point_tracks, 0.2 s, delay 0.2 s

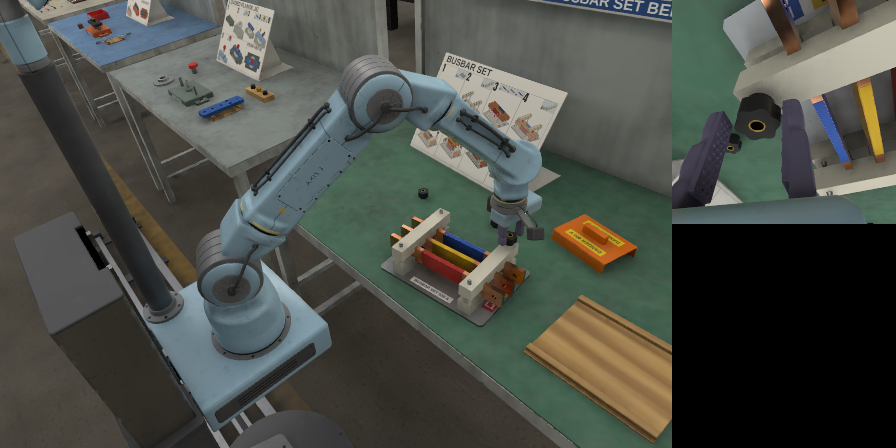R 360 31 1024, 13 77 63, -86 40 -32, 40. Camera 824, -12 -77 -63
0: (508.8, 192.3, 0.949)
1: (513.4, 231.9, 1.034)
2: (492.6, 243.4, 1.015)

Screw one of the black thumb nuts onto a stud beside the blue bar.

0: (513.1, 193.1, 0.945)
1: (508.8, 235.4, 1.027)
2: (505.7, 241.4, 1.014)
